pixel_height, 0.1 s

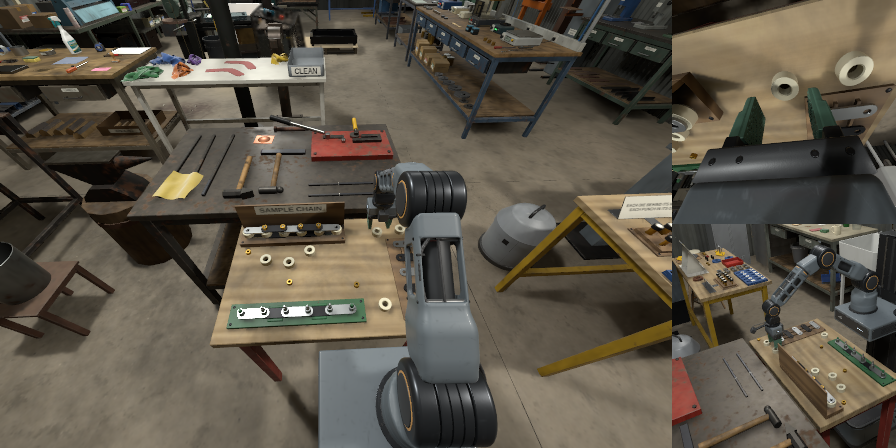R 154 663 592, 0 100 -1, 100 0 5, 55. Base. Camera 724, 0 75 66, 100 0 0

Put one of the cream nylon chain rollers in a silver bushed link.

R377228027500500500500 B500500500
